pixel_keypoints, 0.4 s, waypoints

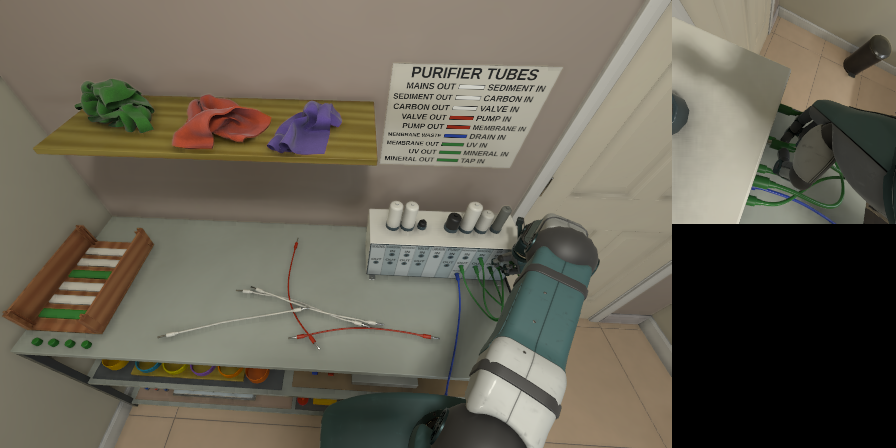R 544 149 1032, -49 30 82, 77 59 24, 1, tips 14 35 106, 18 56 109, 7 46 62. Base. Head 2 48. Camera 1794, 0 -67 -74

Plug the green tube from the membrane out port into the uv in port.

R693552501656562502658564499t505504497i501498496m500498507 B500500500
